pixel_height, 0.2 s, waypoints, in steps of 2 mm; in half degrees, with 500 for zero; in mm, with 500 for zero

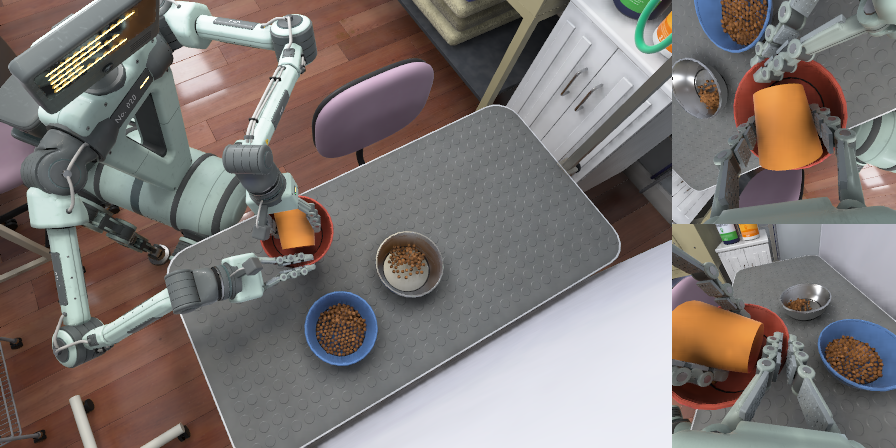R -53 827 248, 81 47 35, 21 31 -93, 6. L -73 811 320, 23 97 -9, -97 23 -9, 73. Camera 1779, 1 93 38, 100 -1 0

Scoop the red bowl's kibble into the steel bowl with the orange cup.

R304265473506500501495 L295227486518500503493
